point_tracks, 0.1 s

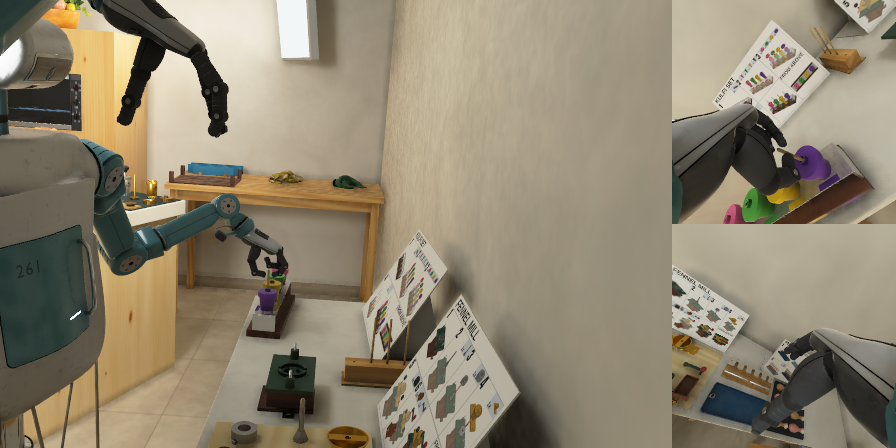R -189 -120 723, -7 97 21, 96 12 -23, 96, tips 15 -12 123, 21 106 124, 4 106 125. L -176 143 1675, 4 95 30, -100 4 1, 6, tips 18 -31 106, 19 -60 108, 6 -43 69. Base. Camera 662, 7 -97 -21
0: (172.0, 9.1, 0.697)
1: (125.3, 114.4, 0.736)
2: (216.8, 123.0, 0.709)
3: (0.015, -0.012, 0.123)
4: (0.021, 0.106, 0.124)
5: (0.004, 0.106, 0.125)
10: (265.4, 234.0, 1.639)
11: (263.8, 277.1, 1.675)
12: (273.4, 276.7, 1.675)
13: (0.018, -0.031, 0.106)
14: (0.019, -0.060, 0.108)
15: (0.006, -0.043, 0.069)
base: (0.000, 0.000, 0.000)

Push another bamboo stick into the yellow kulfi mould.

10: (265.4, 234.0, 1.639)
11: (263.5, 277.1, 1.675)
12: (273.8, 276.7, 1.675)
14: (0.019, -0.062, 0.108)
15: (0.006, -0.044, 0.073)
